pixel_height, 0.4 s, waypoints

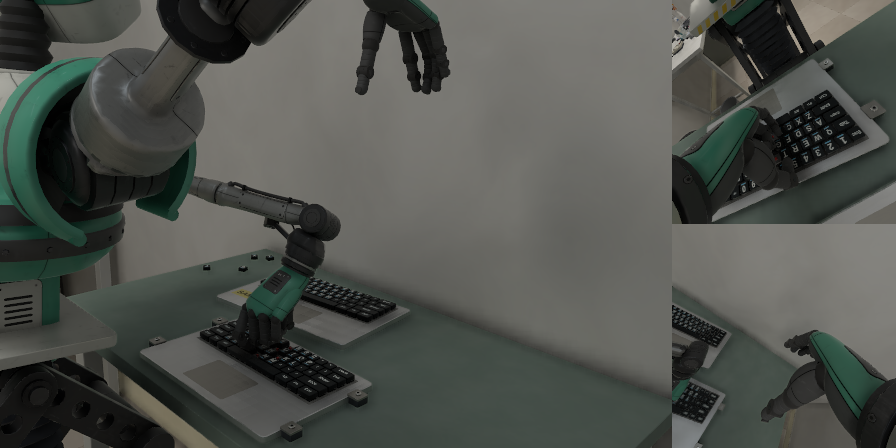R 77 47 889, 0 100 0, 72 0 69, 96, tips 15 -12 123, 21 106 124, 4 106 125, -13 107 122, -28 104 102. L -106 479 992, -1 98 18, 70 -12 70, 23, tips 17 -21 107, 16 -75 108, 6 -43 74, -9 -41 66, -21 -39 60. Base. Camera 500, 1 26 96, 100 -2 0

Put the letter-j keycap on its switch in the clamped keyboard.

R391083454 L257319043499468499495t500497500i500505500m500500500l500500500 B500500500
